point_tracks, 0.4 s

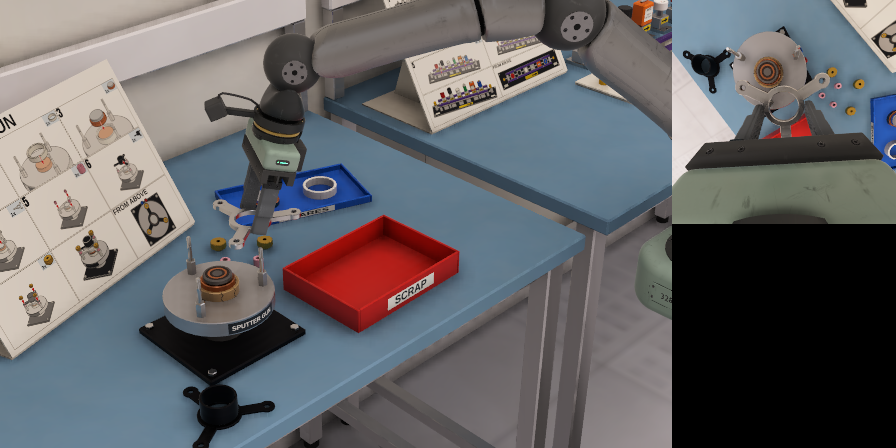R -112 -15 1545, -25 87 43, -29 -49 82, 59. Base. Camera 1810, -2 -86 -51
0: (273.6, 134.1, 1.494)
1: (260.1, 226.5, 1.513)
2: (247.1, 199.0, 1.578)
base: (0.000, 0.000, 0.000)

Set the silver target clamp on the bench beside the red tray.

0: (327.7, 117.0, 1.558)
1: (316.9, 205.0, 1.579)
2: (299.0, 183.6, 1.634)
